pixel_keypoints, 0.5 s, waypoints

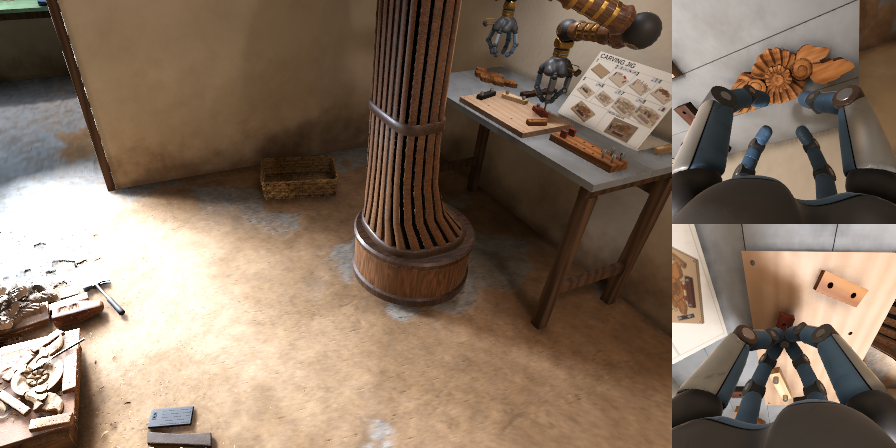R 915 -541 1988, -2 81 58, -92 -23 30, 11, tips 0 -14 179, 16 0 179, 0 16 179, -15 0 179. L 868 -909 2433, -1 81 58, -74 -40 54, 62, tips 0 41 179, 41 0 179, 0 -41 179, -41 0 178. Base. Camera 808, 1 -81 -58

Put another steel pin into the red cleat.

R715285511709325512704325510t500506497i491500495m499490495r509500495 L667207500654241502670245498t500500500i500500500m501500500r500500500 B500500500
